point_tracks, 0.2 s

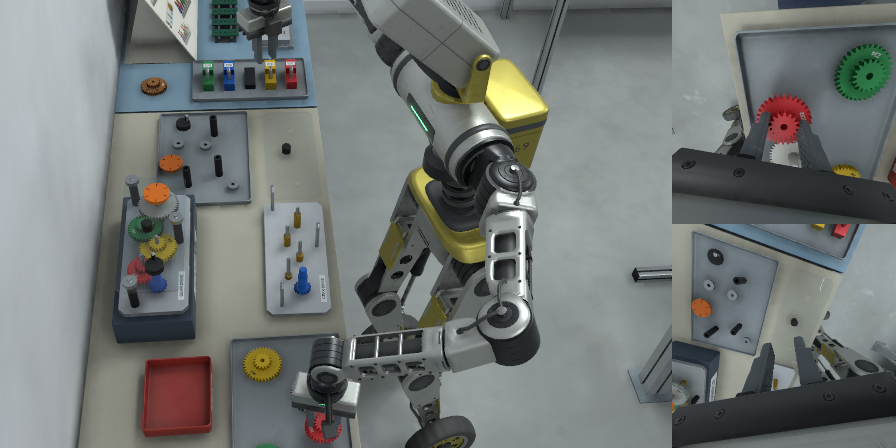R -157 -376 1818, -5 65 75, 81 -42 41, 26. L -22 356 1476, -5 65 76, -98 -17 7, 34. Base. Camera 2261, 5 -65 -76
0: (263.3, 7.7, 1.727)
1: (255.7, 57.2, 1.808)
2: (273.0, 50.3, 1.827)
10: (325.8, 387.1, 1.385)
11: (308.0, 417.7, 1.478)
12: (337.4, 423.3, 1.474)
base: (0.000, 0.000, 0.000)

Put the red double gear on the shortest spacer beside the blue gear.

0: (263.3, 7.6, 1.728)
1: (255.6, 57.2, 1.809)
2: (272.9, 50.3, 1.828)
10: (320.7, 357.0, 1.395)
11: (306.2, 389.7, 1.487)
12: (330.1, 394.3, 1.484)
